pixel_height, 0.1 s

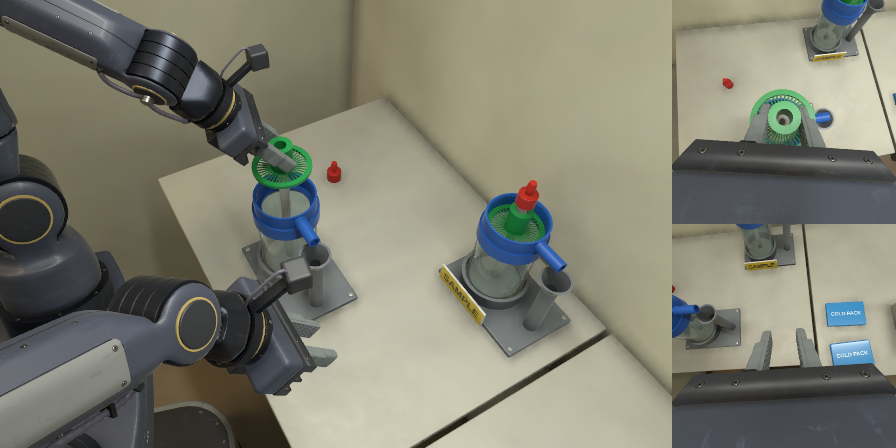R -16 582 293, 53 79 30, 49 0 -87, 30. L -72 586 602, 59 79 17, 28 0 -96, 35. Base. Camera 869, 1 78 63, 100 -1 0

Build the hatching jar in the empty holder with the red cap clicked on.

R315342287 L283159270501500500491
